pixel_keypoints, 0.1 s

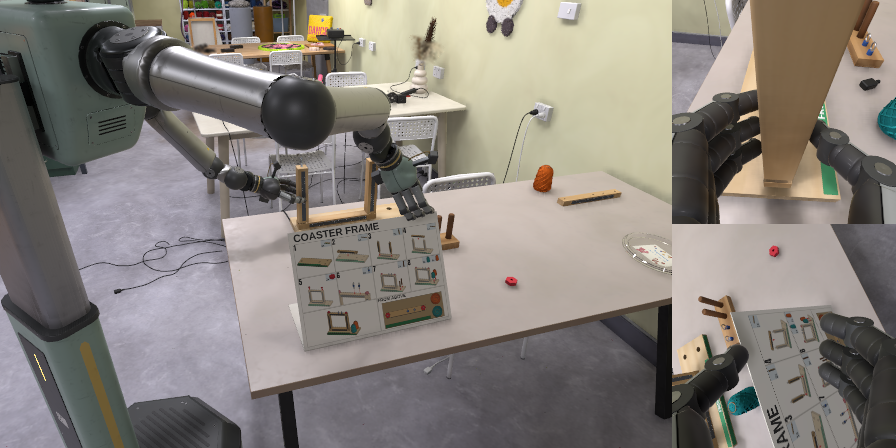R 197 -58 1089, 53 54 65, -2 78 -63, 58, tips 0 -39 145, 23 37 146, 0 37 147, -23 37 147. L -128 -96 1606, 86 23 45, 31 47 -83, 34, tips 0 27 145, 23 -24 147, 0 -24 147, -23 -24 147. Base. Camera 1594, 1 -87 -49

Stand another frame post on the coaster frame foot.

R559416500580443502583483498i500501500m500499500r500499500 L431444500465463497461452503t500500499i500500500m500500500r500500500 B500500500
